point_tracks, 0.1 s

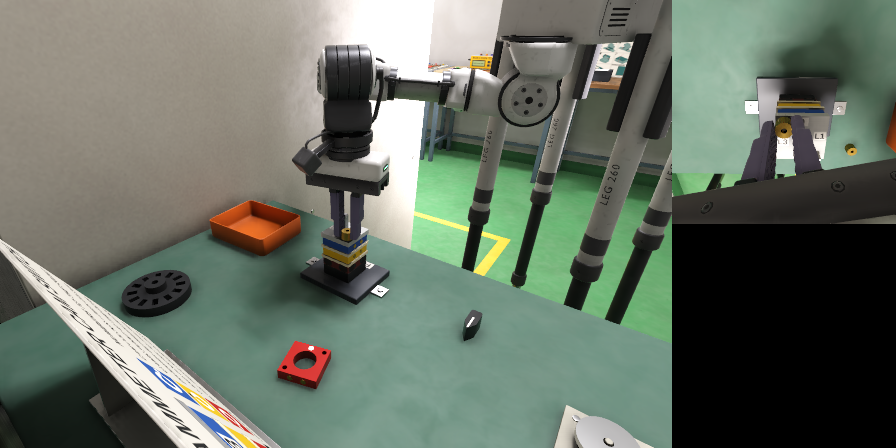R 17 7 580, 2 88 48, -91 -19 37, 16. Base. Camera 390, -1 -88 -47
0: (346.1, 152.3, 0.522)
1: (357.4, 230.1, 0.573)
2: (335.6, 225.6, 0.586)
base: (0.000, 0.000, 0.000)

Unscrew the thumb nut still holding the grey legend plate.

0: (346.1, 150.3, 0.521)
1: (352.4, 227.4, 0.575)
2: (340.3, 225.0, 0.582)
